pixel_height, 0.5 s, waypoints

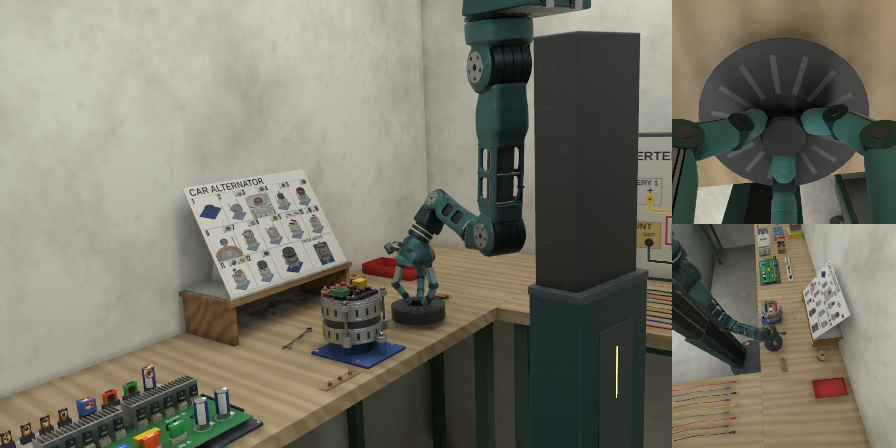R 175 491 1603, 1 100 0, 98 -1 21, 29, tips 0 -23 152, 20 12 152, -19 11 151. Base. Camera 552, -1 18 98, 100 6 0

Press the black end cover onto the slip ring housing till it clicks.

R403262162499499500485t500529483i464479473m534480474 B500500500
